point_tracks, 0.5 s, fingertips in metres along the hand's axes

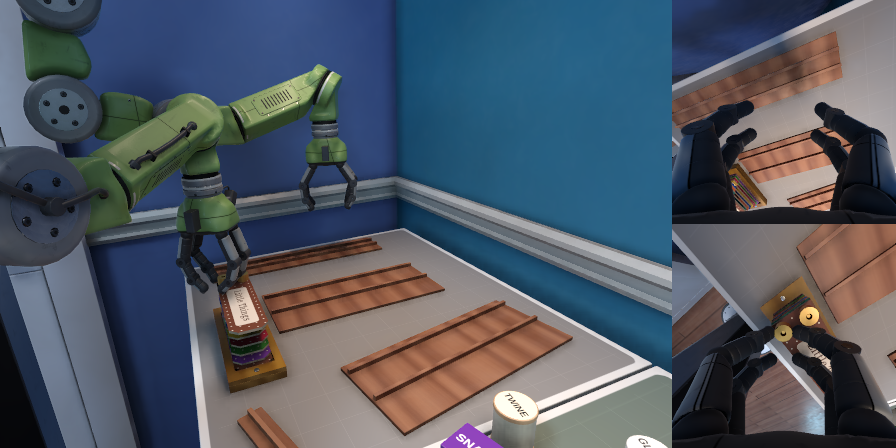R -198 94 685, 5 95 31, 98 2 -22, 17, tips 18 -17 146, 18 17 146, -18 17 146, -18 -17 146. L -15 -51 949, 6 95 31, 100 -5 -4, 67, tips 18 42 147, 18 -42 146, -18 -42 147, -18 42 147. Base. Camera 386, -5 -95 -31
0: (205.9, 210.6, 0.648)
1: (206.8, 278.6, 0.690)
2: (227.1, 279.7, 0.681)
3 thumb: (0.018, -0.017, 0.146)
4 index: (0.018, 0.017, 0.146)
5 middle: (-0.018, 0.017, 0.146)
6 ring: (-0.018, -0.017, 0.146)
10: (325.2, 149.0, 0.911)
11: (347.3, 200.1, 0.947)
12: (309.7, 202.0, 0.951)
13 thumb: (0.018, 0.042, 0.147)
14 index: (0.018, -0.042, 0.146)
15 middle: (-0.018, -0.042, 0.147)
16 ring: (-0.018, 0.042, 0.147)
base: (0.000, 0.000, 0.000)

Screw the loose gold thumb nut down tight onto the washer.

0: (201.3, 210.0, 0.653)
1: (209.8, 276.5, 0.697)
2: (215.9, 279.8, 0.683)
3 thumb: (0.018, -0.002, 0.141)
4 index: (0.018, -0.003, 0.138)
5 middle: (-0.018, -0.001, 0.139)
6 ring: (-0.018, 0.001, 0.139)
10: (325.2, 149.1, 0.912)
11: (347.4, 200.1, 0.948)
12: (309.7, 202.0, 0.951)
13 thumb: (0.019, 0.041, 0.147)
16 ring: (-0.018, 0.042, 0.146)
